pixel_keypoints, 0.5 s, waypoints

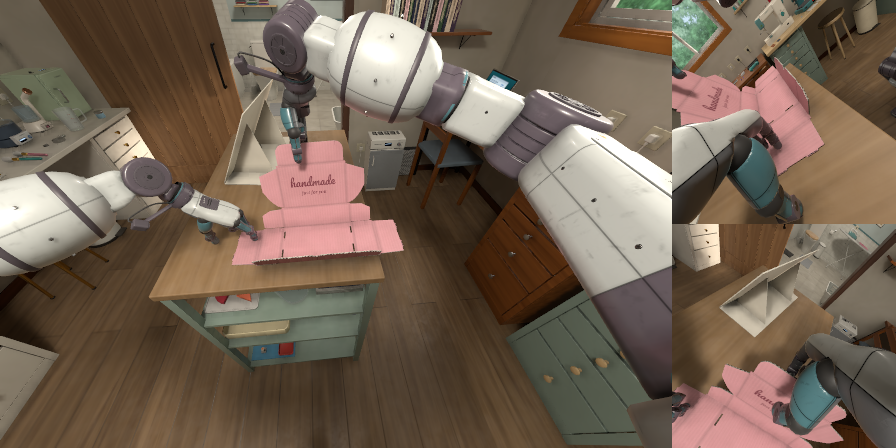R -100 -188 600, 3 87 49, -10 -49 87, 19, tips 23 31 151, 24 86 146, 9 56 79. L -299 42 658, -4 59 81, -99 7 -10, 60, tips 21 -4 153, 21 -114 154, 9 -55 93. Base. Head -6 46. Camera 524, 0 -70 -72

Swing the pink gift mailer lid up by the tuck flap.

R454333321461425323461417348t500499500i499500500m500500500 L387486519384525512415523518t500500500i502498500m500500499 B500500500 E499500
